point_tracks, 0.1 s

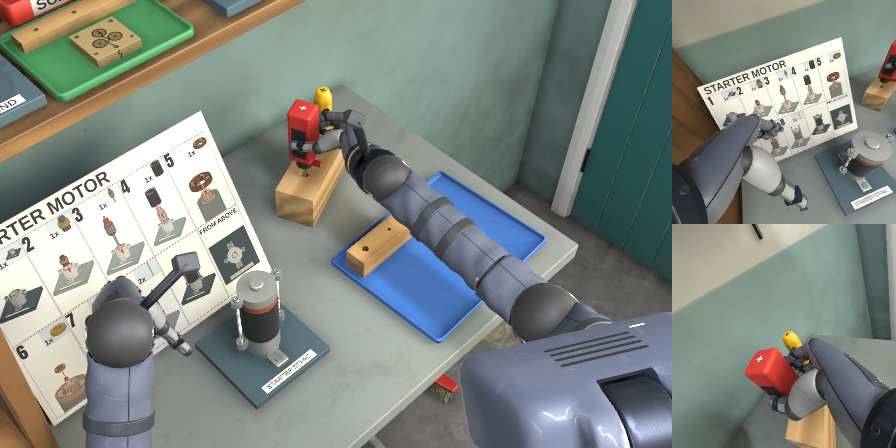R -53 -151 1433, -85 -1 53, 39 -69 61, 36, tips 15 18 124, 21 69 126, 4 70 125, -13 70 122, -28 65 109. L -237 128 1132, 28 41 87, 69 55 -48, 96, tips 15 12 123, 21 -106 124, 4 -106 125, -13 -107 122, -28 -104 102. Base. Camera 1145, 1 -66 -75
0: (365.5, 129.3, 1.369)
1: (296.3, 143.4, 1.416)
2: (310.1, 122.4, 1.450)
3: (0.015, 0.018, 0.124)
4: (0.021, 0.069, 0.126)
5: (0.004, 0.070, 0.125)
6: (-0.013, 0.070, 0.122)
7: (-0.028, 0.065, 0.109)
10: (110.1, 289.0, 1.028)
11: (182.4, 347.0, 1.105)
12: (130.8, 293.9, 1.160)
13: (0.015, 0.012, 0.123)
14: (0.021, -0.106, 0.124)
15: (0.004, -0.106, 0.125)
16: (-0.013, -0.107, 0.122)
17: (-0.028, -0.104, 0.102)
base: (0.000, 0.000, 0.000)

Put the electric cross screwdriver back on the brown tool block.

0: (365.9, 128.9, 1.367)
1: (298.4, 140.3, 1.418)
2: (308.6, 124.7, 1.444)
3: (0.016, 0.027, 0.123)
4: (0.021, 0.065, 0.125)
5: (0.004, 0.066, 0.124)
6: (-0.013, 0.069, 0.121)
7: (-0.027, 0.065, 0.109)
10: (110.2, 289.4, 1.027)
11: (182.6, 347.4, 1.104)
12: (130.9, 294.2, 1.159)
